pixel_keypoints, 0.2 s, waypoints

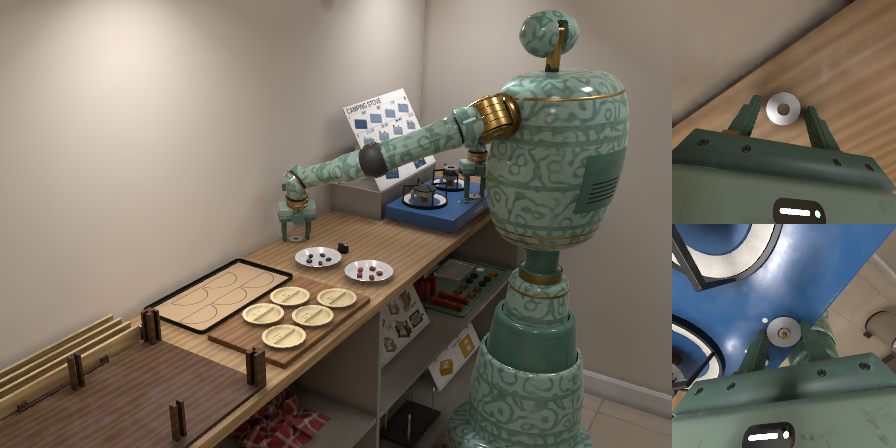R 473 -102 2374, 0 93 37, 98 -7 19, 44. L -125 37 2164, -6 80 59, 98 -7 19, 61. Base. Camera 1706, 0 -93 -37

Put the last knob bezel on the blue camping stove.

R639405501629456501644454500 L460469500468516499451518501 B500500500
